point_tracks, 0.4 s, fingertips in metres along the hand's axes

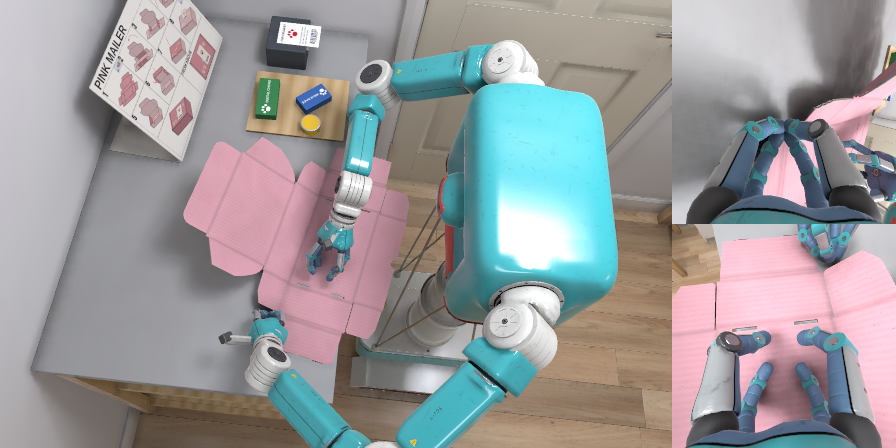R -27 107 1313, -31 86 41, -46 -51 72, 42, tips 0 -28 123, 28 0 123, 0 28 123, -27 0 123. L -155 212 1270, -12 -30 95, -59 -75 -31, 2, tips 0 8 123, 7 0 123, 0 -7 122, -7 0 122. Base. Camera 2115, 5 -41 -91
0: (339.1, 224.6, 1.263)
1: (329.4, 276.2, 1.290)
2: (317.4, 261.0, 1.335)
3 thumb: (0.000, -0.028, 0.123)
4 index: (0.028, 0.000, 0.123)
5 middle: (0.000, 0.028, 0.123)
6 ring: (-0.027, 0.000, 0.123)
10: (266.8, 343.2, 1.156)
11: (263.8, 313.4, 1.266)
12: (269.8, 320.0, 1.273)
13 thumb: (0.000, 0.008, 0.123)
14 index: (0.007, 0.000, 0.123)
15 middle: (0.000, -0.007, 0.122)
16 ring: (-0.007, 0.000, 0.122)
base: (0.000, 0.000, 0.000)

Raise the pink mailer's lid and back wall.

0: (336.5, 224.1, 1.267)
1: (330.5, 276.2, 1.293)
2: (316.9, 261.9, 1.338)
5 middle: (0.000, 0.029, 0.123)
6 ring: (-0.029, 0.000, 0.124)
10: (278.0, 349.8, 1.156)
11: (274.4, 319.6, 1.267)
12: (280.1, 325.9, 1.273)
13 thumb: (0.000, 0.005, 0.121)
14 index: (0.002, 0.000, 0.120)
15 middle: (0.000, -0.005, 0.121)
16 ring: (-0.004, 0.000, 0.120)
